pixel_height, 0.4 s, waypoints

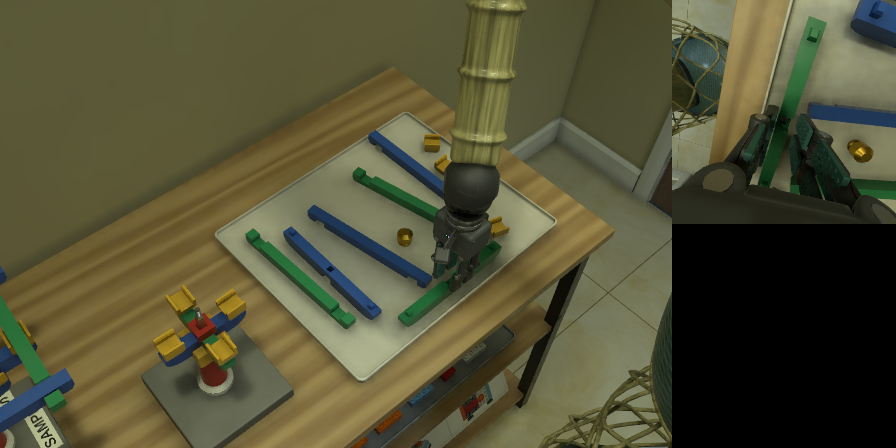R 203 1088 778, 0 100 0, -66 0 75, 27. Base. Camera 1147, 0 78 63, 100 0 0

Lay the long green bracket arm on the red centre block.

R451278035501500501500 B500500500
